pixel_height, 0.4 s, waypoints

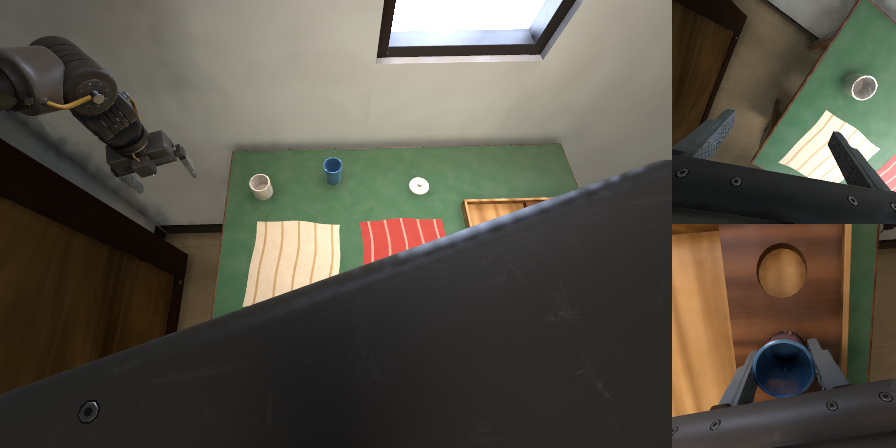R 649 800 297, -4 98 20, 98 0 20, 54. L -385 608 382, 0 100 0, 94 0 34, 110. Base. Head -20 66. Camera 863, 0 91 41, 100 0 0

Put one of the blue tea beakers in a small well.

R574243062500500500517 L165178254 B500500500 E500500
